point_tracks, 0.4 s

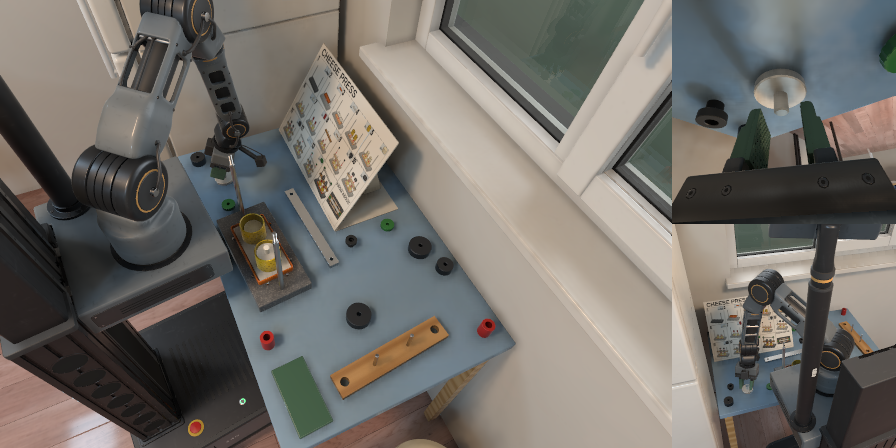R -323 -153 1237, -37 54 76, -1 81 -58, 34. Base. Camera 965, 3 -59 -81
0: (226.4, 138.2, 1.146)
1: (219.9, 160.6, 1.253)
2: (216.6, 175.0, 1.221)
base: (0.000, 0.000, 0.000)

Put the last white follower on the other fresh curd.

0: (226.6, 139.8, 1.150)
1: (219.2, 166.4, 1.247)
2: (218.0, 171.9, 1.235)
